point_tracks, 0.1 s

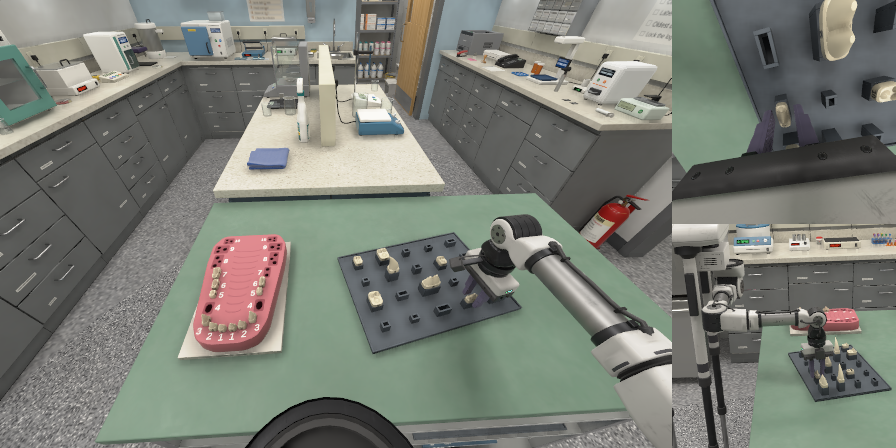R 343 182 638, 0 74 67, -27 -65 71, 28. Base. Head -3 42. Camera 606, 0 -74 -67
0: (491.5, 265.4, 0.557)
1: (478.3, 303.8, 0.621)
2: (465.7, 287.6, 0.655)
base: (0.000, 0.000, 0.000)
head: (-0.061, 0.733)

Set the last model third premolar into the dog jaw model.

0: (491.5, 265.3, 0.557)
1: (474.5, 298.9, 0.631)
2: (469.3, 292.1, 0.645)
head: (-0.060, 0.733)
